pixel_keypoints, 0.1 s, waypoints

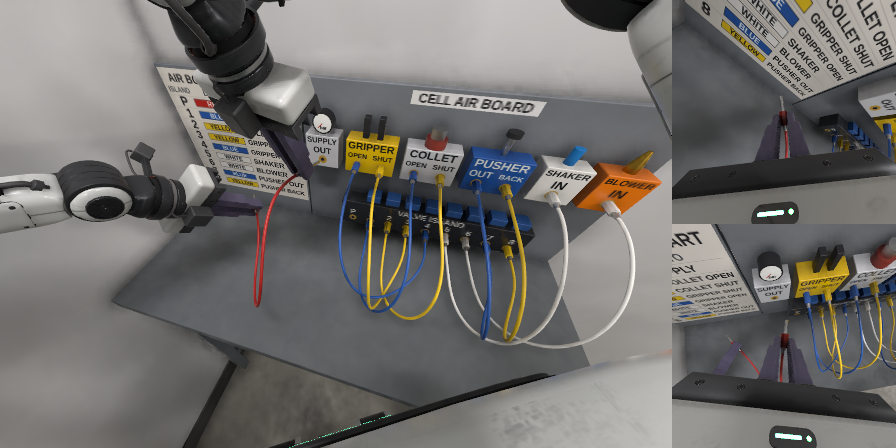R -58 -93 378, 20 35 92, 84 43 -34, 13. L -190 -38 525, 45 1 89, 72 -60 -35, 13. Base. Head -13 47. Camera 483, 0 -68 -73

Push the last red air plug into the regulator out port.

R434326521462405513472411527 L384476552439478516435485513 B500500500 E500498
